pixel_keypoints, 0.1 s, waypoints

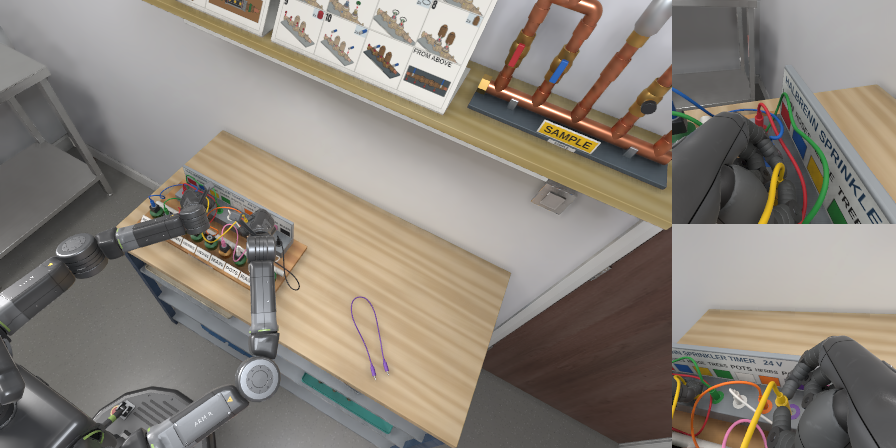R -273 -4 1180, -67 6 74, 52 -68 52, 2, tips 17 34 107, 18 56 109, 6 45 63, -10 43 56, -22 42 51. L -438 -84 1328, 26 -4 97, 85 48 -21, 0, tips 19 -35 106, 19 -53 105, 6 -43 72, -10 -40 65, -21 -39 58. Base. Camera 2035, 10 -55 -83

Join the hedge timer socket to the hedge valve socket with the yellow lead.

R431492501408498503411494499t502513493i503487492m500500500r500500500l500500500 L350465508374468507369464507t500486492i502510495m500500499r500500499l500500500 B500500500
